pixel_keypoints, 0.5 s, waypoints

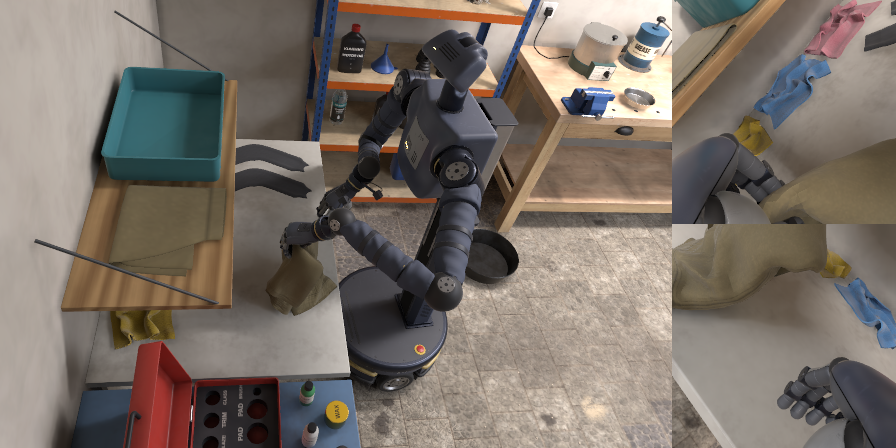R -3 -15 1823, -13 67 73, -88 26 -40, 59, tips 15 10 124, 21 84 125, 4 84 125, -12 85 122, -27 87 109. L -117 71 1544, -21 64 74, 93 36 -5, 3, tips 17 -39 124, 17 -58 125, 3 -55 125, -13 -52 122, -27 -52 109. Base. Camera 2204, 13 -67 -73

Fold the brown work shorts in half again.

R504455499510488500487498498t500500500i500500500m500500500r500500500 L466495498462537499457534498t503469484i503521491m501509496r500501499l500500500 B503500488
